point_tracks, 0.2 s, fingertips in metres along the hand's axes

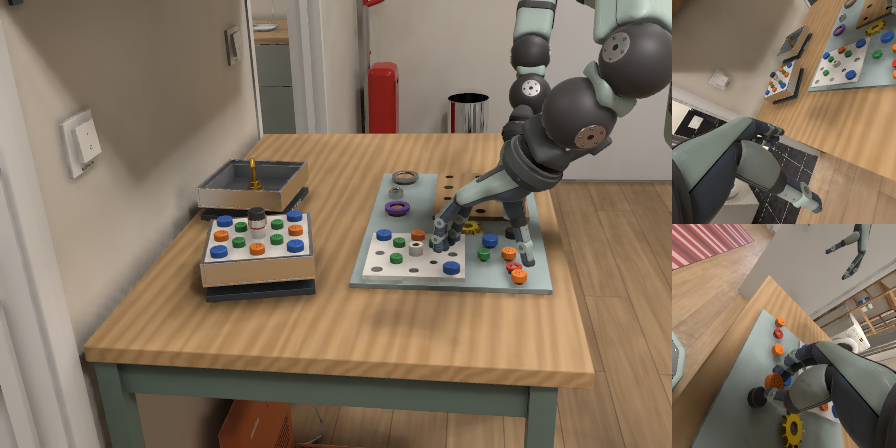R 306 -21 1249, 6 91 41, -48 38 -79, 17, tips 13 24 104, 20 54 105, 5 54 105, -9 34 52. L 175 29 854, 5 91 41, 81 20 -55, 81, tips 13 10 103, 18 -89 104, 3 -89 105, -11 -90 102. Base. Camera 563, -5 -91 -40
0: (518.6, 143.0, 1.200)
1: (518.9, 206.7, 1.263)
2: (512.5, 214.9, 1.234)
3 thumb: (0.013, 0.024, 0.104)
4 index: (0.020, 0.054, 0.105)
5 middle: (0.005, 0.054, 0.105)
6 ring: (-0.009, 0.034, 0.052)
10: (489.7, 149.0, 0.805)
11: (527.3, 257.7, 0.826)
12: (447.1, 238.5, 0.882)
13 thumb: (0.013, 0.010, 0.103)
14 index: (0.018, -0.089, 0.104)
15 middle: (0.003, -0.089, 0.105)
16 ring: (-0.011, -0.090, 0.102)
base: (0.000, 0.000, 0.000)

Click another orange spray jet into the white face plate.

0: (496.8, 145.8, 1.181)
1: (497.7, 212.1, 1.238)
2: (491.8, 216.9, 1.222)
3 thumb: (0.014, 0.036, 0.101)
4 index: (0.019, 0.048, 0.103)
5 middle: (0.005, 0.048, 0.103)
6 ring: (-0.009, 0.034, 0.051)
10: (489.1, 149.5, 0.805)
11: (526.8, 258.2, 0.826)
12: (446.6, 239.0, 0.882)
